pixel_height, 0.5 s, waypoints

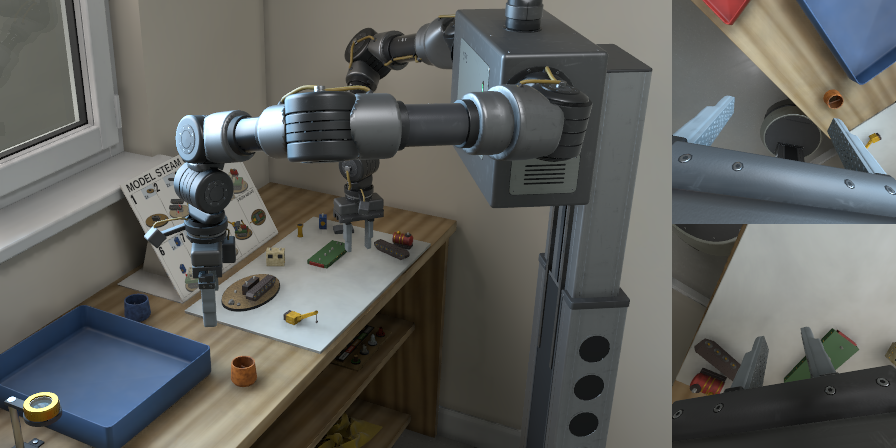R 54 959 1952, 0 100 0, -94 0 -35, 40. L -209 758 1326, 0 100 0, -9 0 100, 110. Base. Camera 1034, 0 42 91, 100 0 0

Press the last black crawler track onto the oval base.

R403242055500454500500 L210300276500500500500 B500500500
